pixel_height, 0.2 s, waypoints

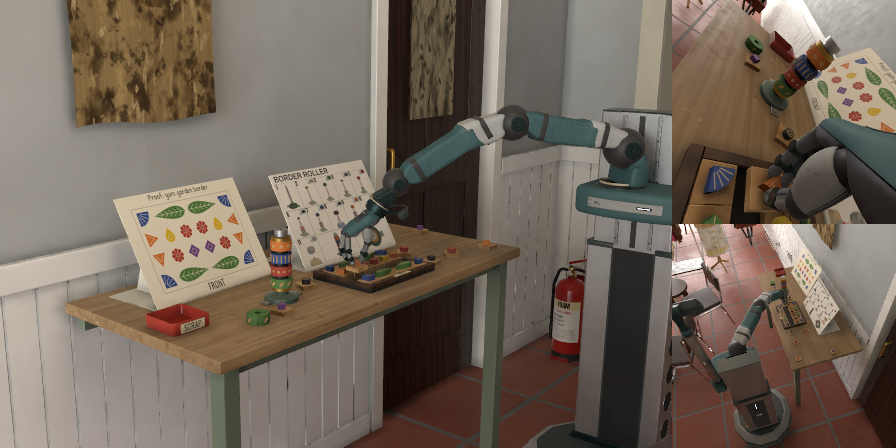R 54 603 2184, -2 99 10, -96 1 -29, 10, tips 15 32 125, 24 58 126, 6 56 126. Base. Camera 674, 0 23 97, 100 0 0

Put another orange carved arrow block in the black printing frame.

R354263058499501500490t501506499i499496499m500499500 B500500500
